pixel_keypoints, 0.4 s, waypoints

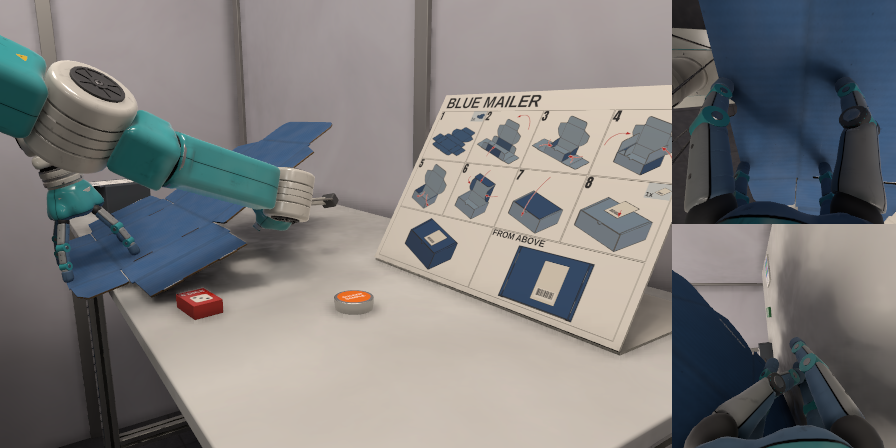R -120 -24 967, -25 8 97, -61 76 -22, 0, tips 0 21 112, 18 0 131, 0 25 130, -18 0 131. L -398 51 882, 24 91 33, 21 -39 90, 126, tips 0 74 123, 73 0 123, 0 -72 123, -73 0 123. Base. Camera 244, -2 -98 -21

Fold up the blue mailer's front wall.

R444466501438473501431484501t500502497i499500500m500497500r499500500 L260446527295535512238570505t500498501i499500501m500500500r500500500 B500500500
